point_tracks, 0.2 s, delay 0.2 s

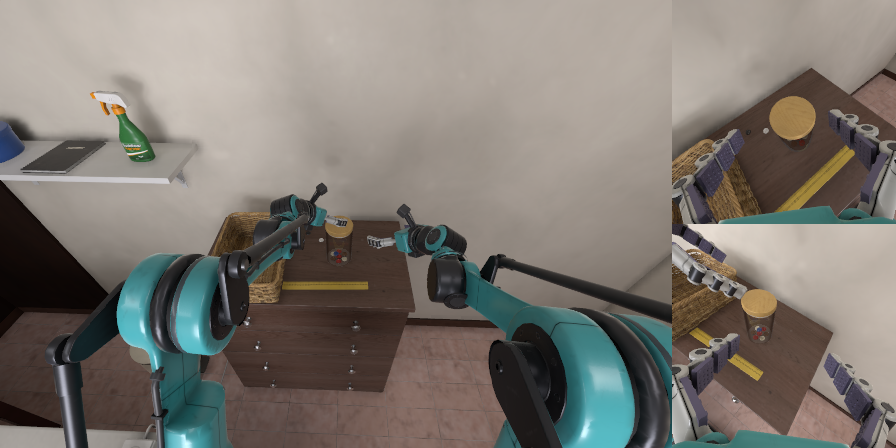R 156 29 857, -31 -6 95, 92 -27 28, 116. L -26 -26 938, 37 3 93, 87 33 -36, 116. Camera 872, 0 -74 -68
0: (409.4, 236.6, 0.743)
1: (367.0, 239.0, 0.838)
2: (406.4, 226.5, 0.876)
10: (310.9, 212.8, 0.827)
11: (345.6, 222.0, 0.914)
12: (309.8, 208.6, 0.962)

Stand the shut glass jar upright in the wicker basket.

0: (419.1, 241.2, 0.728)
1: (374.9, 242.1, 0.823)
2: (415.0, 229.7, 0.861)
10: (324.1, 217.2, 0.880)
11: (355.1, 225.3, 0.970)
12: (320.3, 213.0, 1.016)
